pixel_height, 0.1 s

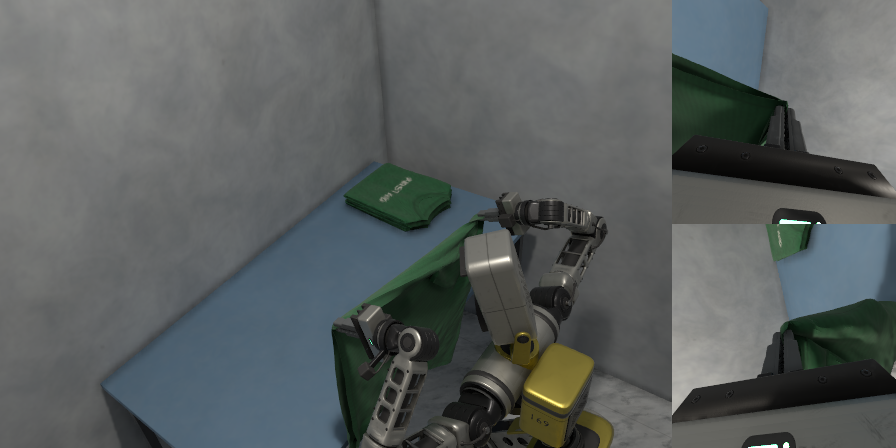R 284 1076 1348, -71 41 58, 32 91 -26, 3. L -109 952 869, -73 32 60, -25 -95 21, 3. Base. Camera 1404, -8 61 79, 99 13 0

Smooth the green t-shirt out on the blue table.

R482216321500500500497 L341332429499500498497
